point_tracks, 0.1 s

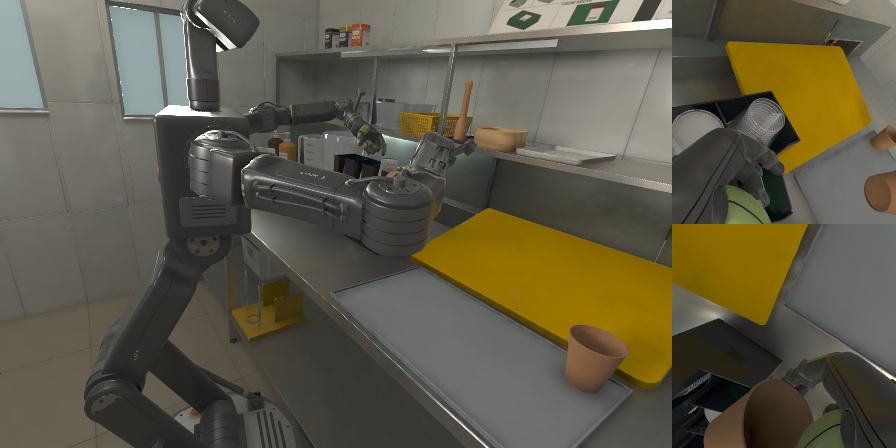R 178 -98 925, -29 -23 93, 24 92 30, 81, tips 15 1 124, 23 98 126, 6 96 125, -10 41 62, -22 39 57. L 120 -255 1190, -5 73 -68, -90 -32 -28, 49, tips 15 -3 125, 15 -90 125, 6 -43 74, -10 -40 66, -21 -39 59. Base. Camera 512, 6 -93 -36
0: (427.9, 192.2, 0.813)
1: (400.0, 166.5, 0.909)
2: (406.8, 203.4, 0.940)
3: (0.015, 0.001, 0.124)
4: (0.023, 0.098, 0.126)
5: (0.006, 0.096, 0.125)
6: (-0.010, 0.041, 0.062)
7: (-0.022, 0.039, 0.057)
10: (370.3, 127.3, 1.272)
11: (361.8, 142.9, 1.181)
12: (379.7, 150.8, 1.200)
13: (0.015, -0.003, 0.125)
14: (0.015, -0.090, 0.125)
15: (0.006, -0.043, 0.074)
16: (-0.010, -0.040, 0.066)
17: (-0.021, -0.039, 0.059)
base: (0.000, 0.000, 0.000)

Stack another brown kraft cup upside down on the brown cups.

0: (419.3, 190.0, 0.845)
1: (395.9, 163.1, 0.939)
2: (400.5, 197.6, 0.972)
3: (0.015, 0.004, 0.125)
4: (0.023, 0.097, 0.126)
5: (0.006, 0.094, 0.125)
7: (-0.021, 0.039, 0.057)
10: (374.5, 137.8, 1.261)
11: (367.6, 148.8, 1.158)
12: (385.6, 157.7, 1.175)
14: (0.015, -0.091, 0.125)
